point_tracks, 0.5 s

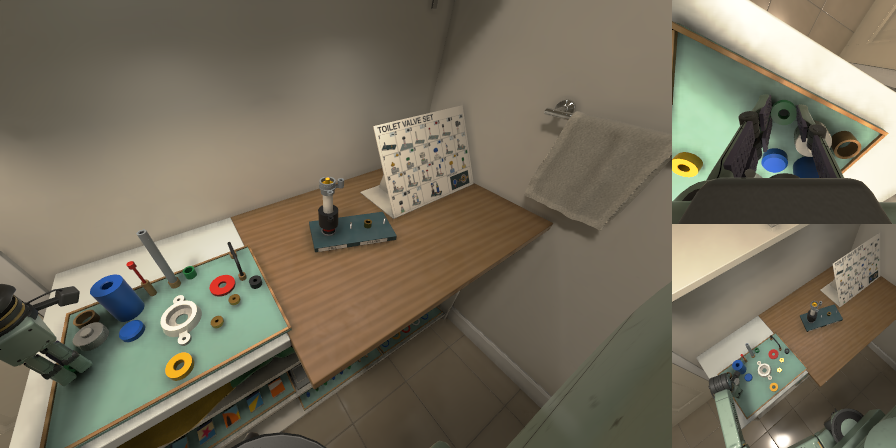R -499 258 475, 0 77 64, -85 -34 40, 30. Base. Camera 1342, 0 -76 -64
0: (13.9, 330.3, 0.398)
1: (72.0, 370.1, 0.465)
2: (60.2, 355.0, 0.485)
base: (0.000, 0.000, 0.000)

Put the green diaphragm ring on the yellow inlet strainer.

0: (35.9, 288.9, 0.389)
1: (91.3, 335.0, 0.457)
2: (79.5, 322.2, 0.475)
